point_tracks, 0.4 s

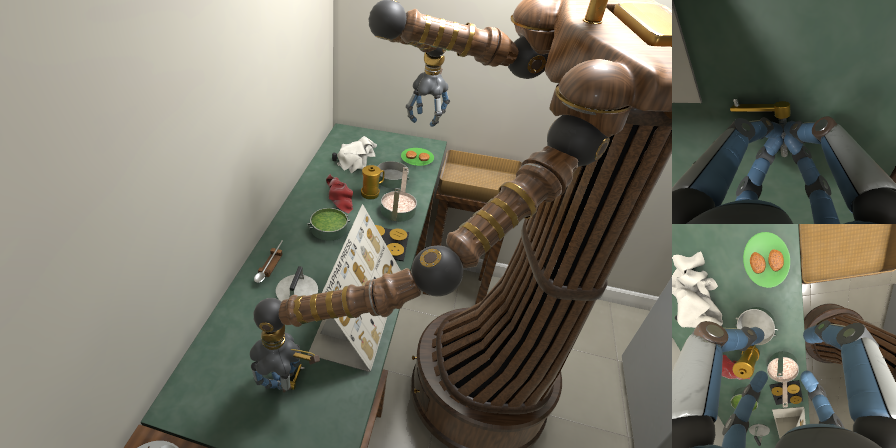R 357 -426 1959, -1 76 65, 34 61 -72, 83, tips 0 -51 179, 51 0 179, 0 51 179, -51 0 179. L -160 436 1380, -1 76 64, 48 57 -67, 8, tips 0 14 178, 13 -3 176, 2 -14 177, -12 2 177. Base. Camera 1246, 1 -76 -65
0: (429.3, 86.6, 1.882)
1: (419.3, 109.4, 1.996)
2: (431.6, 121.2, 1.922)
3: (0.000, -0.051, 0.179)
4: (0.051, 0.000, 0.179)
5: (0.000, 0.051, 0.179)
6: (-0.051, 0.000, 0.179)
10: (274.5, 353.9, 1.302)
11: (279.6, 383.5, 1.370)
12: (275.6, 375.6, 1.389)
13: (0.000, 0.014, 0.178)
14: (0.013, -0.003, 0.176)
15: (0.002, -0.014, 0.177)
16: (-0.012, 0.002, 0.177)
base: (0.000, 0.000, 0.000)

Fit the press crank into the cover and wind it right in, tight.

0: (429.2, 86.6, 1.882)
1: (419.3, 109.4, 1.996)
2: (431.6, 121.2, 1.922)
5: (0.001, 0.051, 0.179)
10: (273.8, 351.0, 1.295)
11: (278.5, 379.8, 1.365)
12: (275.6, 374.2, 1.379)
13: (0.000, -0.004, 0.167)
14: (-0.009, 0.004, 0.162)
15: (-0.001, 0.009, 0.161)
16: (0.010, -0.002, 0.162)
